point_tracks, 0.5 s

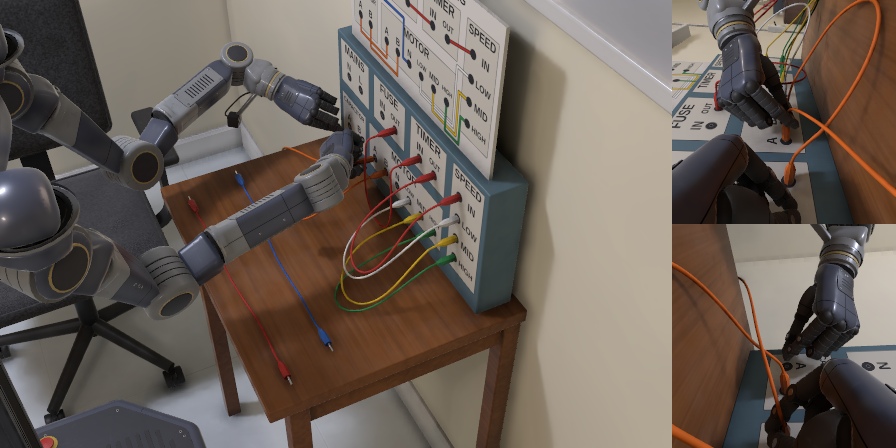R 48 -115 1652, 64 12 76, -41 -78 47, 0, tips 17 42 122, 24 49 124, 7 44 66, -10 40 59, -21 40 53. L 1 -196 1731, 79 32 53, -39 -40 83, 0, tips 15 -40 124, 17 -51 125, 6 -44 71, -10 -40 63, -21 -39 57. Base. Camera 1120, -3 -73 -69
0: (319.0, 152.1, 1.561)
1: (362.0, 167.3, 1.647)
2: (357.6, 159.5, 1.657)
3: (0.017, 0.042, 0.122)
4: (0.024, 0.049, 0.124)
5: (0.007, 0.044, 0.066)
6: (-0.010, 0.040, 0.059)
7: (-0.021, 0.040, 0.053)
10: (286.7, 102.7, 1.668)
11: (333.4, 124.4, 1.739)
12: (337.3, 127.5, 1.723)
13: (0.015, -0.040, 0.124)
14: (0.017, -0.051, 0.125)
15: (0.006, -0.044, 0.071)
16: (-0.010, -0.040, 0.063)
17: (-0.021, -0.039, 0.057)
base: (0.000, 0.000, 0.000)

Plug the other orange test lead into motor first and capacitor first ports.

0: (324.8, 149.9, 1.560)
1: (368.1, 164.8, 1.646)
2: (363.7, 157.0, 1.655)
3: (0.018, 0.055, 0.117)
4: (0.019, 0.037, 0.117)
5: (0.007, 0.045, 0.063)
6: (-0.011, 0.042, 0.056)
7: (-0.021, 0.041, 0.051)
10: (288.5, 102.2, 1.671)
11: (335.1, 123.9, 1.743)
12: (339.0, 126.9, 1.726)
13: (0.016, -0.045, 0.123)
14: (0.018, -0.047, 0.124)
15: (0.006, -0.044, 0.069)
16: (-0.010, -0.042, 0.061)
17: (-0.021, -0.040, 0.055)
